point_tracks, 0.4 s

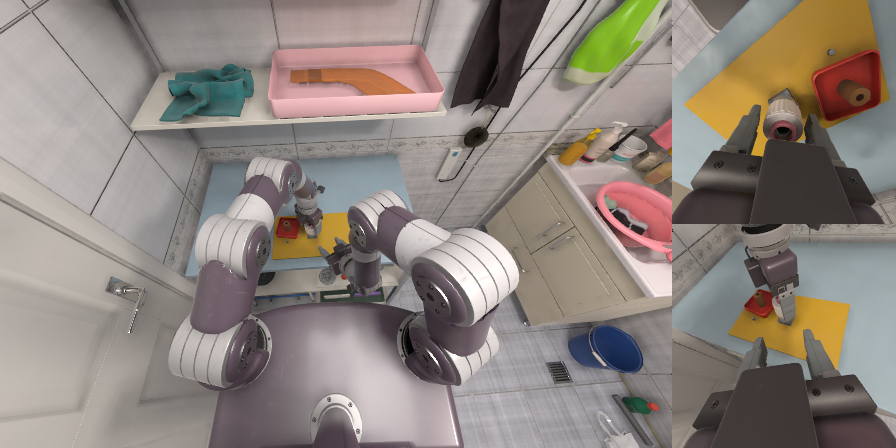R -21 75 837, -46 -33 82, 85 -45 29, 54. L -97 9 963, 0 54 84, -76 -55 35, 64. Base. Camera 1715, 0 -53 -85
0: (346.6, 261.5, 0.738)
1: (319.5, 250.4, 0.827)
2: (338.1, 240.1, 0.848)
10: (307.0, 207.2, 0.861)
11: (302.2, 219.5, 0.977)
12: (318.0, 231.4, 0.948)
base: (0.000, 0.000, 0.000)

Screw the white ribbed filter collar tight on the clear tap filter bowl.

0: (346.5, 261.5, 0.738)
1: (319.5, 250.4, 0.827)
2: (338.0, 240.1, 0.848)
10: (306.9, 207.3, 0.861)
11: (300.4, 221.6, 0.972)
12: (319.7, 229.1, 0.954)
